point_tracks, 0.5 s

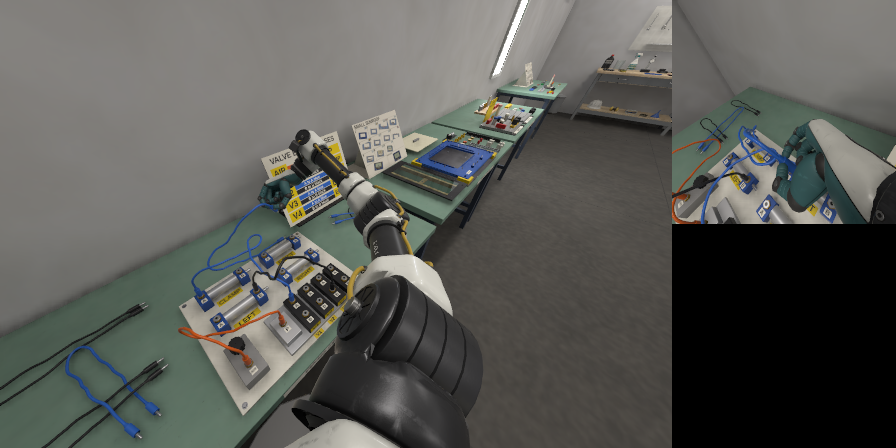R -195 -39 693, -16 98 -10, -95 -13 29, 2, tips 19 34 106, 19 57 108, 6 45 62, -10 43 56, -22 42 50. Base. Head -64 40. Camera 662, 1 -76 -65
0: (278.2, 172.1, 0.706)
1: (273.9, 210.5, 0.690)
2: (267.7, 209.7, 0.697)
3: (0.019, 0.034, 0.106)
4: (0.019, 0.057, 0.108)
5: (0.006, 0.045, 0.062)
6: (-0.010, 0.043, 0.056)
7: (-0.022, 0.042, 0.050)
base: (0.000, 0.000, 0.000)
head: (-1.125, 0.706)

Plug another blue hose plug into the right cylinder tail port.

0: (292.8, 209.9, 0.766)
1: (282.7, 242.8, 0.712)
2: (276.8, 241.5, 0.717)
3: (0.020, 0.047, 0.100)
4: (0.022, 0.043, 0.098)
7: (-0.021, 0.042, 0.051)
